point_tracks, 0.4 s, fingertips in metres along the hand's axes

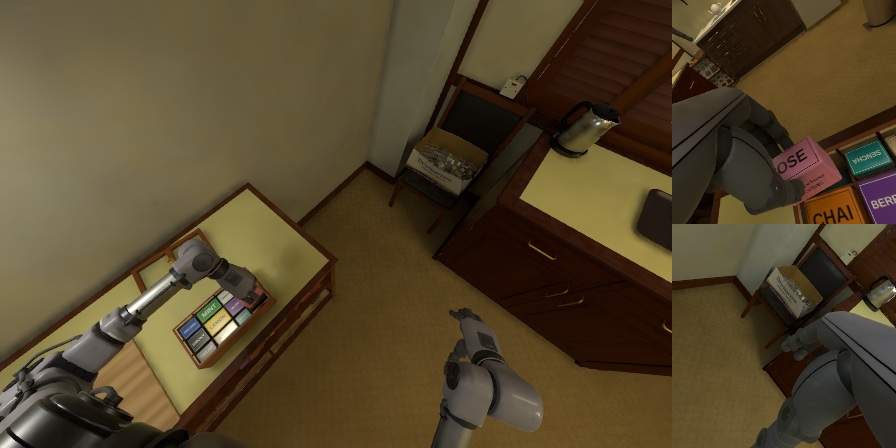R 318 301 611, 0 47 88, 34 -83 44, 96, tips 15 -12 123, 26 105 124, 5 106 125, -16 106 122, -40 102 103. L -292 232 748, 2 47 88, -85 -46 27, 29, tips 15 -24 124, 22 -68 125, 5 -68 125, -12 -43 56, -28 -40 50. Base. Camera 1783, 0 -47 -88
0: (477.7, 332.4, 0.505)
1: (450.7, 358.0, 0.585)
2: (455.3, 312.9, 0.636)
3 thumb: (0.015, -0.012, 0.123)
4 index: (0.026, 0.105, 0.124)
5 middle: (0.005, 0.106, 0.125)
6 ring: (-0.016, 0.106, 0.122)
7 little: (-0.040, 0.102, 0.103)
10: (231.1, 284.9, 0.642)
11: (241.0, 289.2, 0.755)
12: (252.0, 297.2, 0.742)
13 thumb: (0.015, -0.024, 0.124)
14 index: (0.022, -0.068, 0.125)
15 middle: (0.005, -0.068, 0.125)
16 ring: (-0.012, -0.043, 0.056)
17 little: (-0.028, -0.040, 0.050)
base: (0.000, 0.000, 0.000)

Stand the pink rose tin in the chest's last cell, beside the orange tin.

0: (477.6, 332.4, 0.505)
1: (450.4, 358.0, 0.585)
2: (455.1, 312.9, 0.637)
10: (235.5, 288.8, 0.648)
11: (246.7, 293.3, 0.759)
12: (253.0, 300.5, 0.747)
13 thumb: (0.016, -0.041, 0.120)
14 index: (0.021, -0.059, 0.123)
15 middle: (0.005, -0.060, 0.122)
